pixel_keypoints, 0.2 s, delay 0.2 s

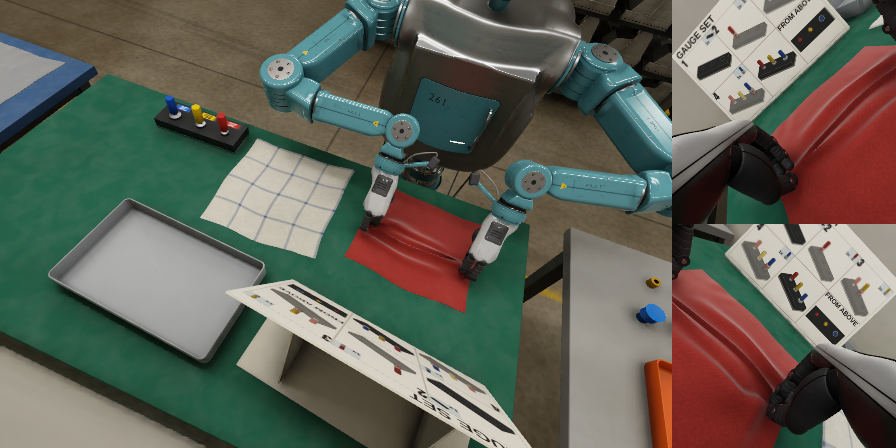R 86 -1 813, -10 54 83, -42 74 -53, 3, tips 16 32 123, 20 43 123, 4 56 125. L 291 90 778, -9 54 84, 43 -74 53, 5, tips 16 -41 122, 20 -60 124, 4 -62 124. Base. Camera 686, 9 -54 -84

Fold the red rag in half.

R547448496537492494535500499t500508498i500498499m501495499 L654515495629553494628562498t500497499i500502500m501503500 B500500500
